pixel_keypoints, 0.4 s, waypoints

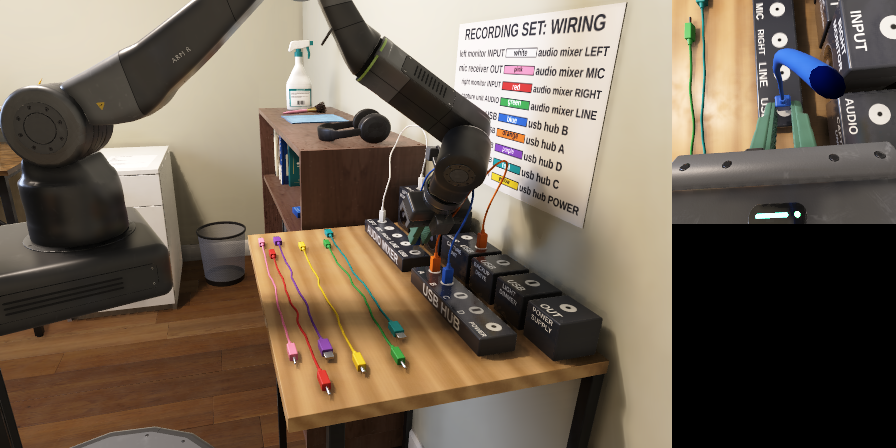R 161 25 897, -15 55 82, 97 -8 23, 15. Base. Camera 1153, 0 -94 -34

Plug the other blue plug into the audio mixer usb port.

R602469504576524505586522501
